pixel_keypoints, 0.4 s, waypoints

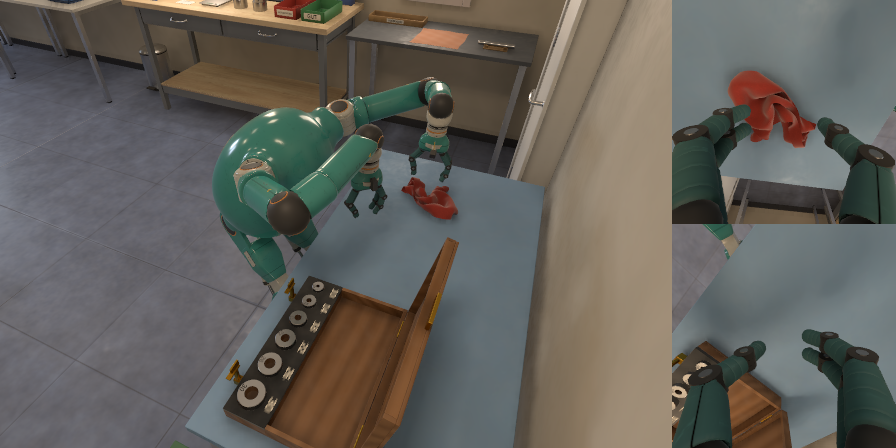R 83 -41 1187, 0 73 68, 90 -31 32, 40, tips 0 -29 145, 12 28 147, -12 28 147. L 300 -165 1343, -1 74 67, -96 -19 20, 74, tips 0 47 146, 12 -45 147, -12 -45 147. Base. Camera 931, 0 -74 -67

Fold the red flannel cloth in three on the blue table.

R530427500517483499538472501t500500500i500500500m500501499 L597375499574419500606426499t500500500i500500500m500500500 B483529578
